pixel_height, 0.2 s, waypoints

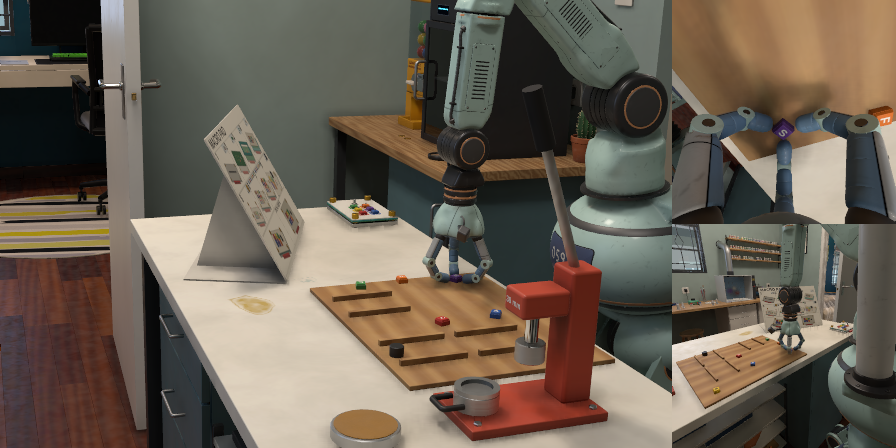R 235 581 1754, 0 100 0, -85 0 52, 29, tips 0 -22 133, 19 11 132, -19 11 132. Base. Camera 590, 1 26 96, 100 -2 0

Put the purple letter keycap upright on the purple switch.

R454279009500500500494t500505500i496497500m504497500
